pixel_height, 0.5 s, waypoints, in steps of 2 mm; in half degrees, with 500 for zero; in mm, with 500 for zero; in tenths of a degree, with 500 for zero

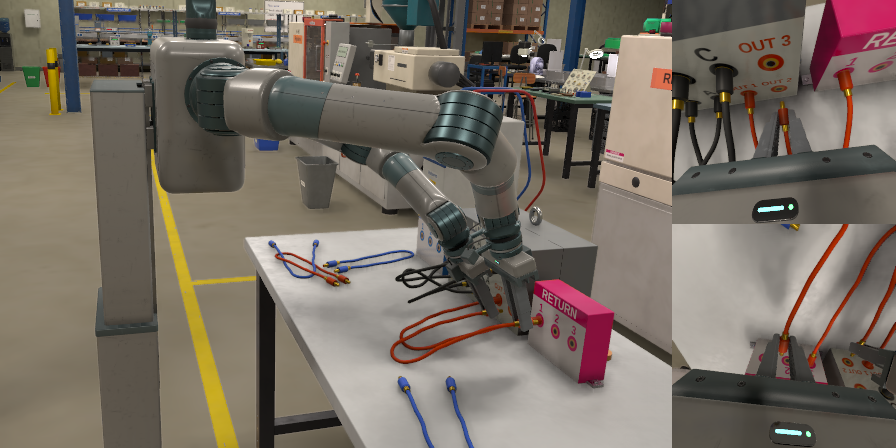R 403 577 1298, 32 94 10, -29 0 96, 17. L 383 635 1492, 48 86 15, 29 1 -96, 17. Base. Camera 1544, 1 28 96, 100 -3 0

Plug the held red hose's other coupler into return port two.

R521320484500500500483 L489308455500500500483 B500500500
